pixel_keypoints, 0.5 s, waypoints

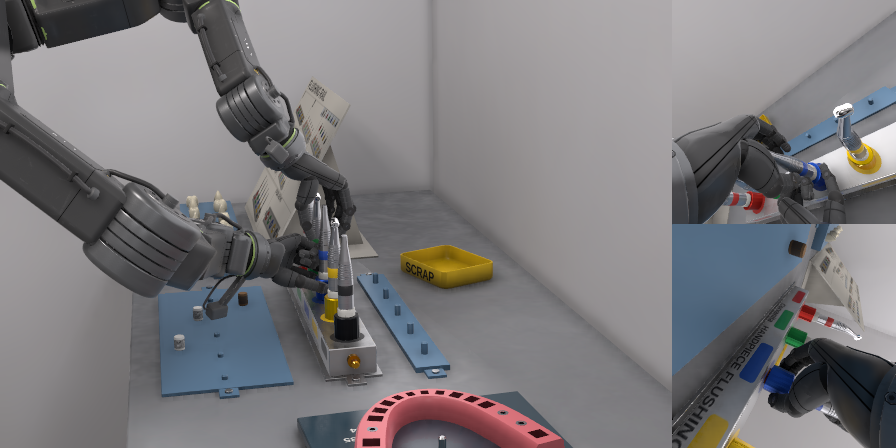R -9 85 1523, 92 38 5, 5 -25 97, 22, tips 13 23 104, 20 59 105, 5 56 105, -8 34 52, -17 33 47. L -14 10 1504, 2 97 25, -92 12 -37, 29, tips 12 -18 104, 18 -59 105, 4 -60 105, -11 -58 102, -23 -58 92. Base. Camera 514, -3 -97 -25

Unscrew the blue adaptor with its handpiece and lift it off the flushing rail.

R412549483494593506490585496t501513497i499493499m500493498r500500497l500500497 L485381501473505517503513484t501500501i500500500m500500500r500498500l500496500 B500500500
